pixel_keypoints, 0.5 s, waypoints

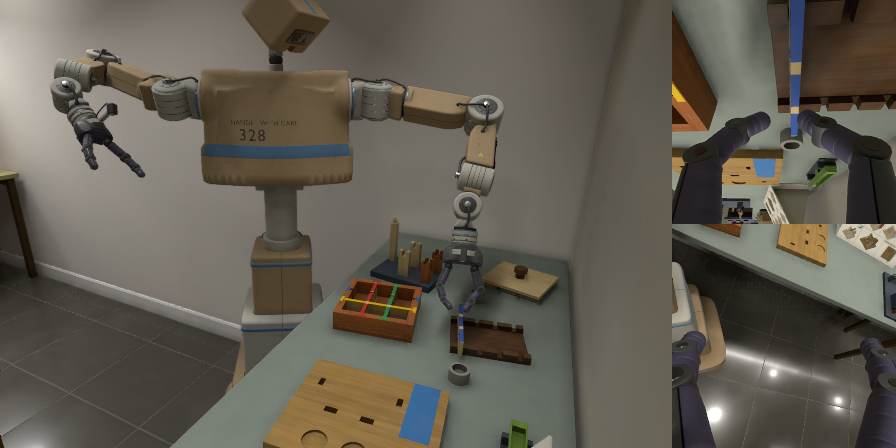R -515 -131 1005, 61 78 -16, -25 -1 -97, 126, tips 0 -74 146, 0 74 147. L 289 192 1007, -13 99 -10, 97 10 -24, 22, tips 0 19 146, 0 -19 146. Base. Camera 596, 1 -94 -33

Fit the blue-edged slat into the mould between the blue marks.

R256360500 L629555507636632499614628501t500500500i500500500 B500500500
